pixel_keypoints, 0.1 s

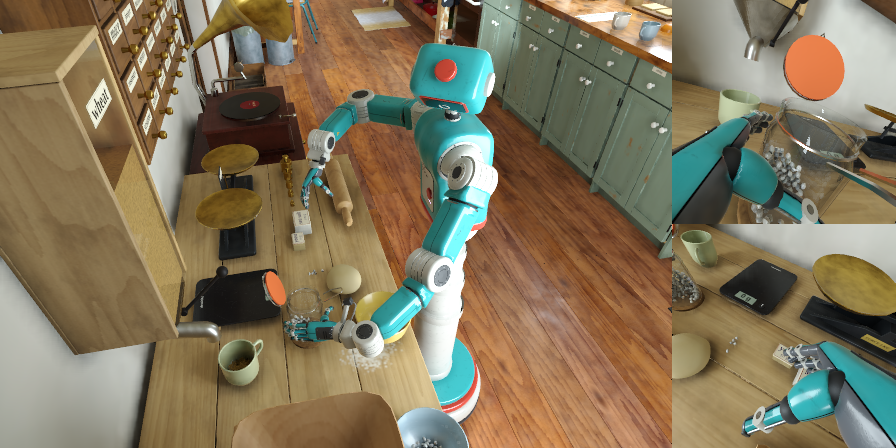R -48 -66 1236, 45 89 11, -89 43 16, 63, tips 10 -8 81, 14 69 82, 3 70 83, -8 70 80, -19 69 68. L -65 206 1014, -41 -32 85, 90 -27 34, 63, tips 9 25 70, 14 -87 70, 2 -88 71, -9 -88 68, -20 -82 55. Camera 890, -5 -76 -64

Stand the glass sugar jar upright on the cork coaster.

R463405500 L493677498t501500500i500500500m500501501r500500500l500499499
